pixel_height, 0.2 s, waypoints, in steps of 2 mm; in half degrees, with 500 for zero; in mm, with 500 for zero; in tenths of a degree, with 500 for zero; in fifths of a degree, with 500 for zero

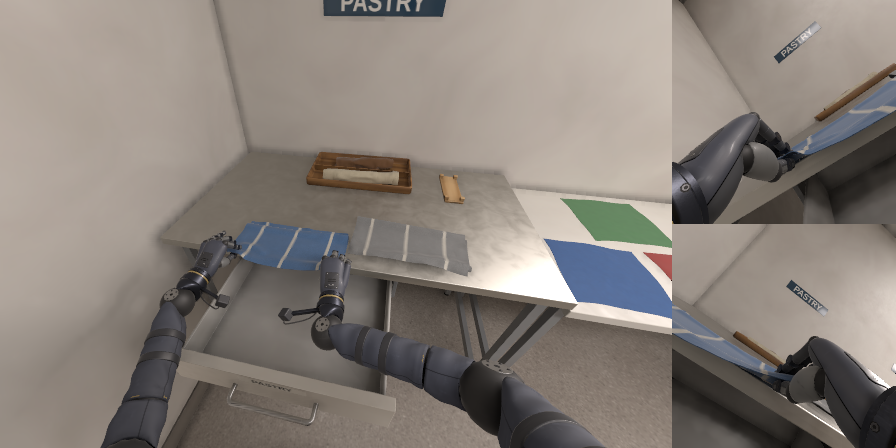R -13 568 502, 7 57 82, 5 -82 57, 0, tips 16 37 125, 23 52 126, 4 52 126, -13 47 122, -28 49 109. L -303 568 561, 22 57 79, -16 82 -55, 0, tips 15 -35 125, 20 -49 125, 3 -49 126, -12 -47 122, -28 -88 110. Base. Head 11 40. Camera 1450, 0 64 77, 100 0 0

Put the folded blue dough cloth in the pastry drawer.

R330258446500500501499t503534485i496480491m501490495r500500500l500500500 L235244446500500499500t504468485i499517492m502510495l500499500 B500500500 E500500
